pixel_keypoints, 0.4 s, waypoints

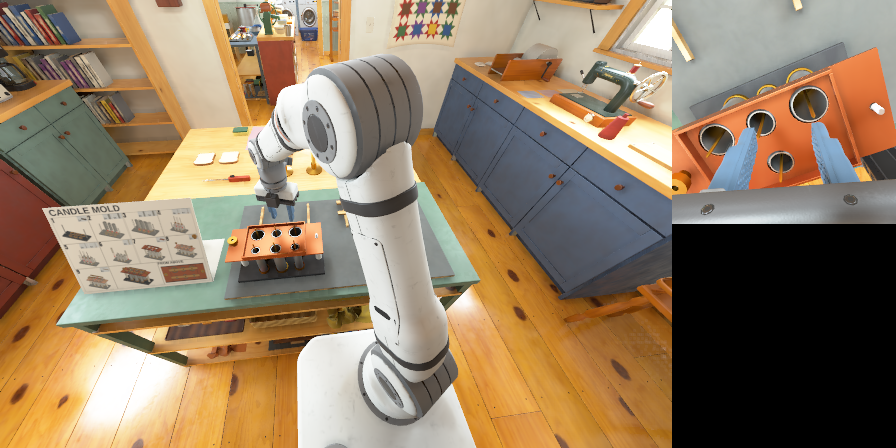R -166 -27 709, -1 66 75, 98 15 -12, 46. Base. Head -7 49. Camera 739, 0 -66 -75

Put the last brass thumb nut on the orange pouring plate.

R466439547460486528480479555 B500500500 E501500
